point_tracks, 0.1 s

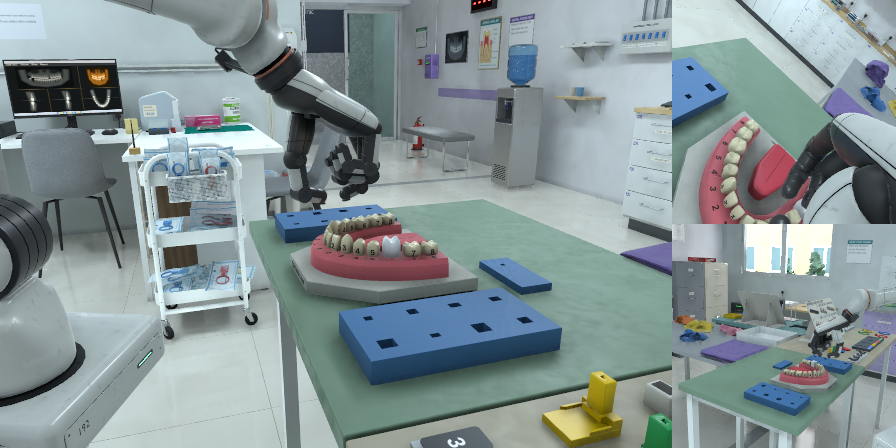R -2 -29 733, 3 96 29, 89 -15 42, 8, tips 25 45 155, 25 88 157, 9 62 105, -14 57 93, -31 56 83. Base. Camera 301, -2 -96 -28
0: (330.8, 118.9, 0.699)
1: (324.6, 204.1, 0.727)
2: (342.1, 201.4, 0.739)
3: (0.025, 0.045, 0.155)
4: (0.025, 0.088, 0.157)
5: (0.009, 0.062, 0.105)
6: (-0.014, 0.057, 0.093)
7: (-0.031, 0.056, 0.083)
base: (0.000, 0.000, 0.000)

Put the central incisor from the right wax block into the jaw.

0: (339.3, 88.5, 0.663)
1: (332.0, 179.4, 0.691)
2: (350.0, 177.2, 0.703)
3: (0.024, 0.045, 0.155)
6: (-0.014, 0.057, 0.094)
7: (-0.030, 0.056, 0.084)
